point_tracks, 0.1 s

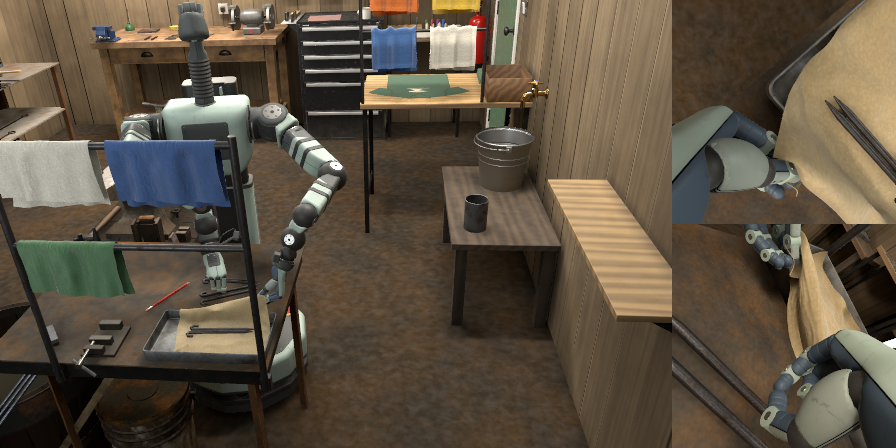R -335 197 1723, 4 88 48, 30 45 -84, 0, tips 14 32 90, 16 43 92, 6 37 56, -8 35 51. L -224 211 1626, -87 49 3, -48 -84 -24, 0, tips 12 -39 105, 19 -44 106, 3 -38 104, -11 -38 102. Base. Camera 1724, -4 -88 -47
0: (216.2, 255.2, 1.665)
1: (221.4, 287.8, 1.731)
2: (222.3, 291.5, 1.714)
3: (0.014, 0.032, 0.090)
4: (0.016, 0.043, 0.092)
5: (0.006, 0.037, 0.056)
6: (-0.008, 0.035, 0.051)
10: (292.2, 277.6, 1.622)
11: (253.1, 295.7, 1.623)
12: (256.8, 301.6, 1.628)
13: (0.012, -0.039, 0.105)
14: (0.019, -0.044, 0.106)
15: (0.003, -0.038, 0.104)
16: (-0.011, -0.038, 0.102)
base: (0.000, 0.000, 0.000)

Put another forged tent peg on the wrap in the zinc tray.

0: (216.1, 256.6, 1.667)
1: (221.3, 289.1, 1.733)
2: (222.2, 292.9, 1.716)
3: (0.014, 0.031, 0.090)
4: (0.015, 0.047, 0.092)
5: (0.005, 0.038, 0.060)
6: (-0.008, 0.033, 0.055)
10: (292.2, 277.6, 1.622)
11: (253.0, 295.7, 1.623)
12: (256.7, 301.6, 1.628)
13: (0.017, -0.071, 0.088)
14: (0.015, -0.021, 0.095)
15: (0.004, -0.031, 0.100)
